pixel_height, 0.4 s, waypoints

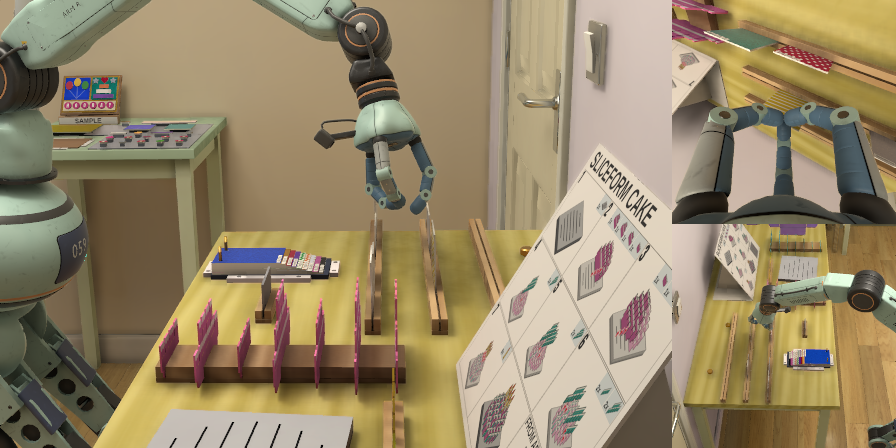R 86 336 1263, 18 89 -42, 37 34 87, 8, tips 0 -9 133, 8 4 133, -15 9 146. Base. Camera 463, -1 27 96, 100 2 0

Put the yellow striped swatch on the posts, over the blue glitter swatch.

R426210126511505467501t500500500i500500500m500500500 B500500500
